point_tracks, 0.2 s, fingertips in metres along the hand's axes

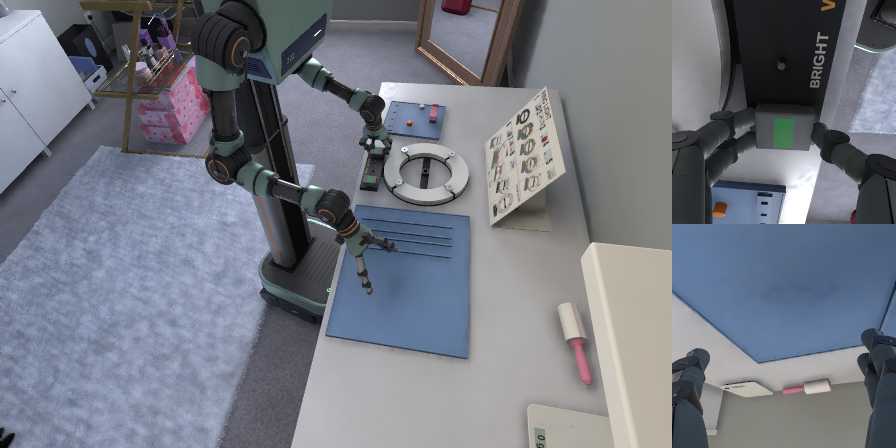R 122 122 1166, 55 70 45, 47 -70 53, 126, tips 0 -75 146, 12 74 147, -12 74 147. L 158 -287 1631, 14 45 88, -97 -12 22, 42, tips 0 30 145, 12 -30 146, -12 -30 146. Base. Camera 1121, -8 -63 -77
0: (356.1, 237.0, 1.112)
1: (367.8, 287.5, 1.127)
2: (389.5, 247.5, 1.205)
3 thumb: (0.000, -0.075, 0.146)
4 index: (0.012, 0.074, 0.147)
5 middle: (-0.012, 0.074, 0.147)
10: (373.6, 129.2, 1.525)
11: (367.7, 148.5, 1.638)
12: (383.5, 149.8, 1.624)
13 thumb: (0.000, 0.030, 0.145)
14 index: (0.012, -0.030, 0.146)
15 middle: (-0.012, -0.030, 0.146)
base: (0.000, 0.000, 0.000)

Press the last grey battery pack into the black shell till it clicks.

0: (356.4, 237.1, 1.112)
1: (368.1, 287.6, 1.127)
2: (389.8, 247.5, 1.204)
10: (373.6, 129.5, 1.525)
11: (369.4, 148.9, 1.636)
12: (381.5, 149.9, 1.626)
13 thumb: (0.000, 0.013, 0.140)
14 index: (0.012, -0.017, 0.143)
15 middle: (-0.012, -0.017, 0.143)
